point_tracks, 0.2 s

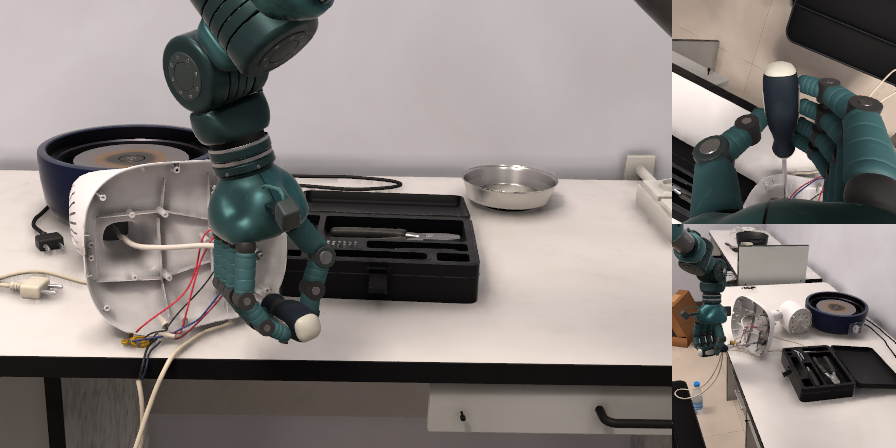R -49 84 1035, 24 93 28, -88 33 -33, 24, tips 0 -24 145, 35 19 146, 12 19 146, -12 18 146, -35 16 146. Camera 510, 2 -94 -33
0: (252.3, 194.2, 1.002)
1: (304.9, 300.7, 1.042)
2: (264.7, 316.8, 1.028)
3: (0.000, -0.024, 0.145)
4: (0.035, 0.019, 0.146)
5: (0.012, 0.019, 0.146)
6: (-0.012, 0.018, 0.146)
7: (-0.035, 0.016, 0.146)

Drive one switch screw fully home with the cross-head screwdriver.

0: (268.5, 187.5, 1.008)
1: (300.1, 302.5, 1.042)
2: (272.7, 309.7, 1.031)
3: (0.000, 0.004, 0.133)
4: (0.035, 0.006, 0.142)
5: (0.012, 0.005, 0.140)
6: (-0.012, 0.008, 0.143)
7: (-0.035, 0.007, 0.143)
